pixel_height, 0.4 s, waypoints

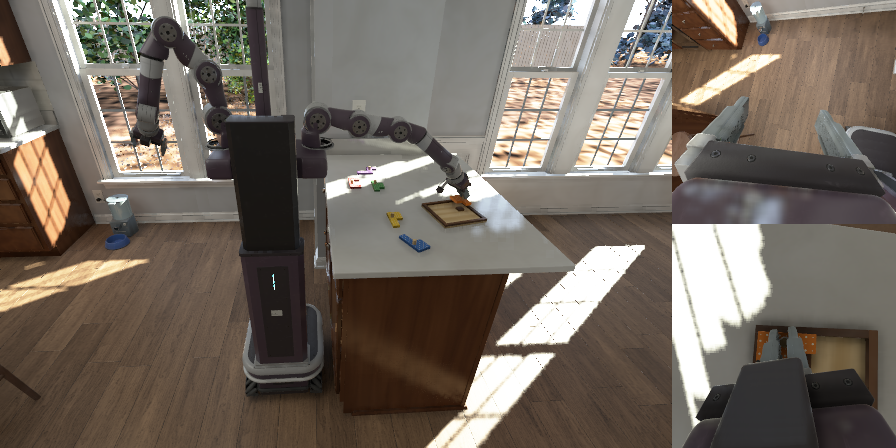R 604 701 1459, 54 79 30, 48 0 -88, 13. L -741 461 1362, -41 73 55, 91 40 14, 94. Base. Camera 769, 1 51 86, 100 -1 0

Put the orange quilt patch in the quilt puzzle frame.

R463194065500500500487 L149146308500500500500 B500500500
